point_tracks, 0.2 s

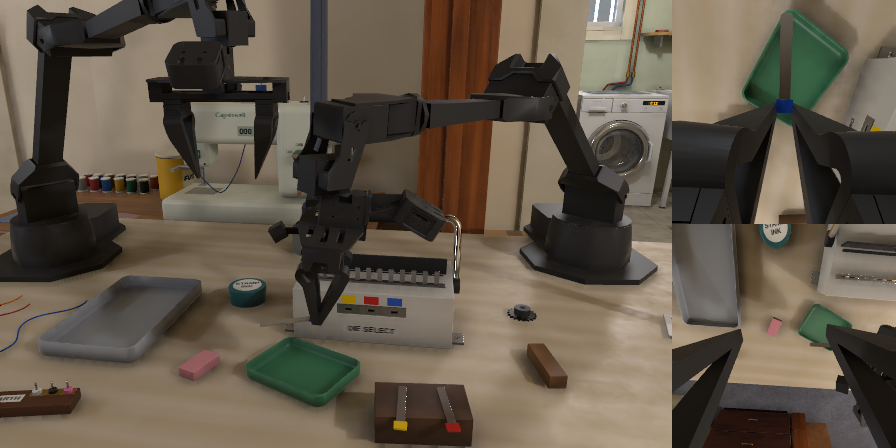R -128 -64 627, 0 94 33, 100 1 -3, 66. L -16 95 579, -9 95 30, 9 -30 95, 11. Camera 349, -1 -95 -30
0: (217.8, 59.8, 0.587)
1: (188.5, 167.4, 0.628)
2: (262.1, 168.0, 0.625)
10: (330.1, 204.3, 0.543)
11: (322.0, 305.1, 0.594)
12: (318.8, 318.2, 0.565)

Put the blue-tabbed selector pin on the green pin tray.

0: (217.6, 59.7, 0.587)
1: (188.5, 167.4, 0.628)
2: (262.0, 167.8, 0.625)
10: (330.0, 204.4, 0.543)
11: (321.1, 307.5, 0.589)
12: (319.0, 316.3, 0.569)
